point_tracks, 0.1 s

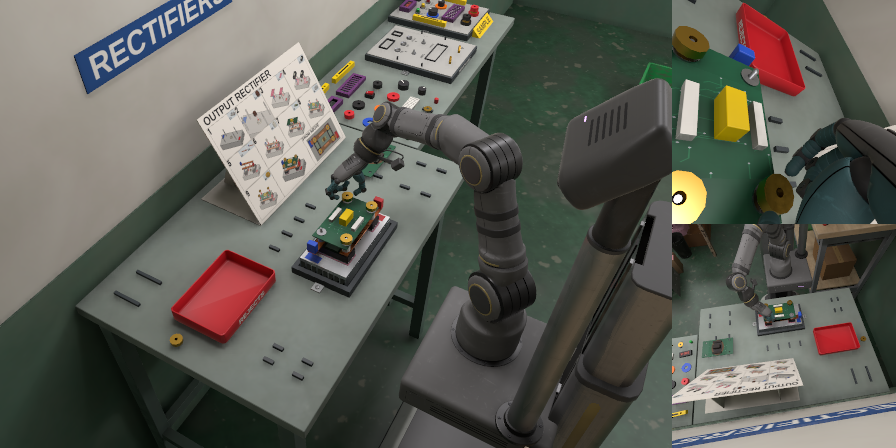R 24 -63 1371, 1 70 71, -95 23 -21, 21, tips 14 16 91, 14 63 92, 6 36 62. Base. Camera 1032, 0 -71 -71
0: (345.4, 156.5, 1.285)
1: (353.5, 194.5, 1.375)
2: (337.1, 198.3, 1.367)
3: (0.014, 0.016, 0.091)
4: (0.014, 0.063, 0.092)
5: (0.006, 0.036, 0.062)
base: (0.000, 0.000, 0.000)

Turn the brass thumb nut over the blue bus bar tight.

0: (345.7, 156.9, 1.285)
1: (350.3, 192.0, 1.382)
2: (340.4, 201.8, 1.358)
4: (0.013, 0.063, 0.092)
